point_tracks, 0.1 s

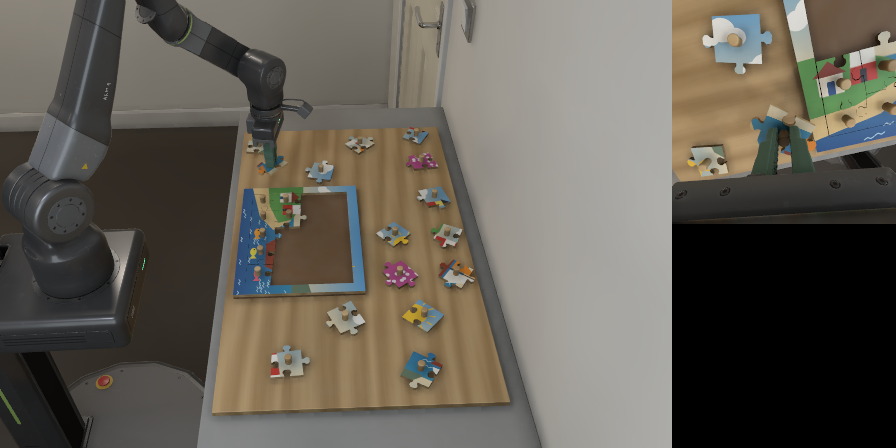R -147 -147 1495, 1 74 68, -14 67 -73, 12. Base. Camera 975, -1 -74 -67
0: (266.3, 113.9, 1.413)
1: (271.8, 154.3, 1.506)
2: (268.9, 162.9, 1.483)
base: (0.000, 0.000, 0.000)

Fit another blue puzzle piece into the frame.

0: (270.4, 124.5, 1.375)
1: (274.4, 167.1, 1.464)
2: (274.1, 172.6, 1.449)
